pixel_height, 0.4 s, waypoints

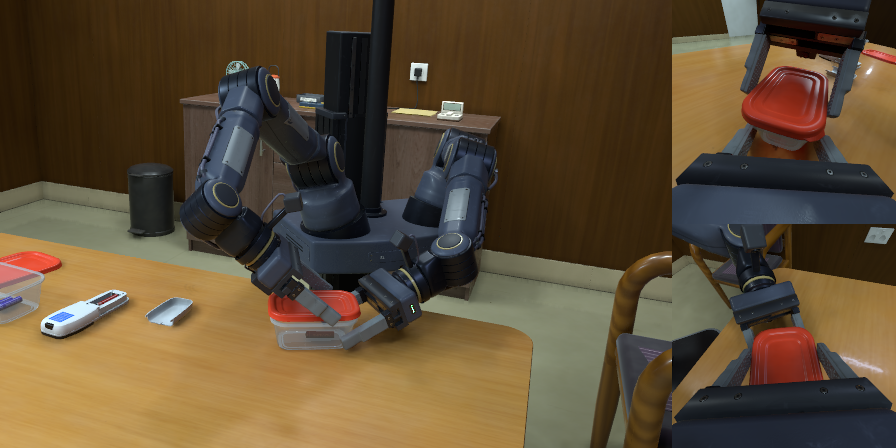R 6 402 878, 76 64 10, 12 0 -99, 93. L 24 449 884, -84 41 -36, -40 0 92, 76. Camera 468, 1 30 95, 100 -5 0

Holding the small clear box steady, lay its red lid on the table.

R311272105500500500493 L337327019500500500494
